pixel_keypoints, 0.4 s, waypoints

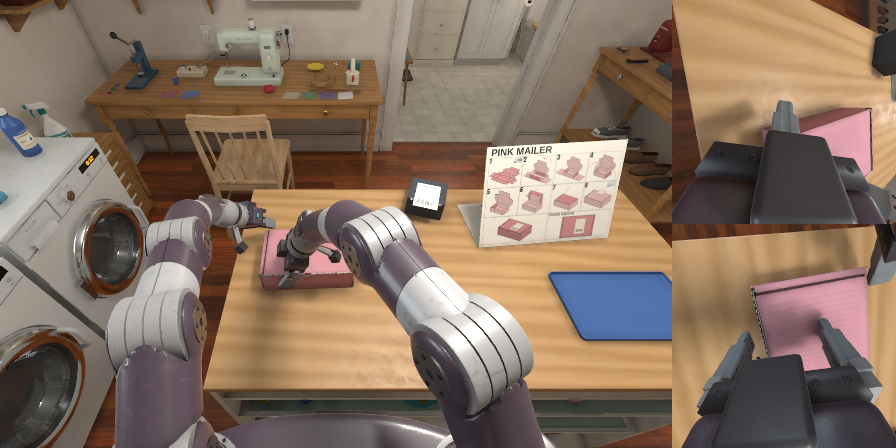R -131 109 870, -38 46 80, -1 -87 49, 94. L -196 -1 987, 50 15 85, 87 -10 -49, 0. Base. Head 0 47. Camera 1653, 0 -68 -73

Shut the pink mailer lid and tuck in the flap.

R461521452447571469449531447 L402478487435489488430490489 B500501500 E500500
